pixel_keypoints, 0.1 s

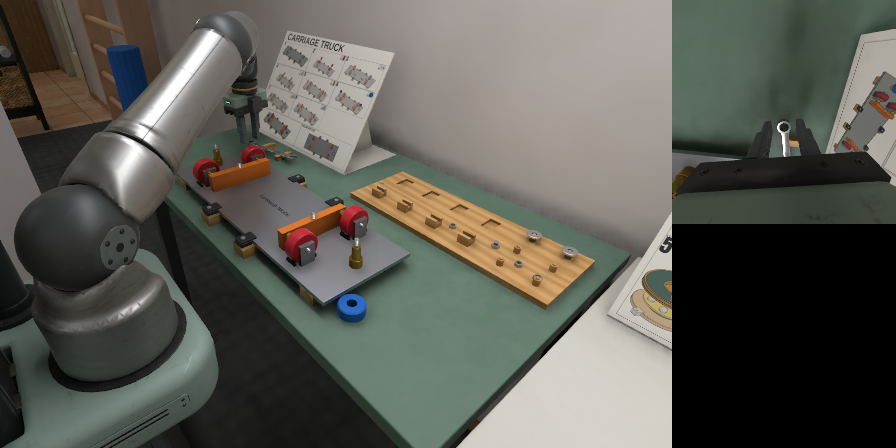R -236 -239 1121, -1 84 55, 61 -43 66, 34. Base. Camera 423, 1 -84 -55

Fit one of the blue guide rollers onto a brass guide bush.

R409308505
